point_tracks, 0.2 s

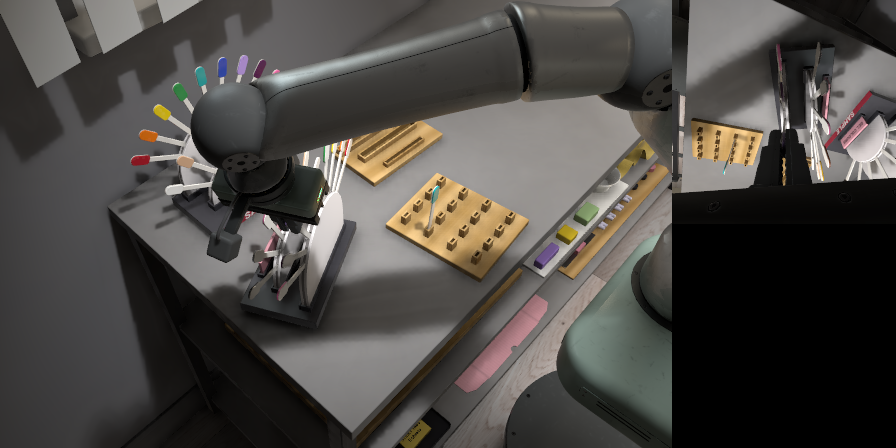R -55 -3 754, 15 36 92, -95 -21 23, 3. Camera 793, -4 -65 -76
0: (264.4, 177.4, 0.644)
1: (298.4, 222.4, 0.752)
2: (280.6, 218.5, 0.757)

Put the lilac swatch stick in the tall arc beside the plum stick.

0: (266.1, 178.4, 0.649)
1: (298.4, 222.7, 0.757)
2: (283.0, 219.3, 0.762)
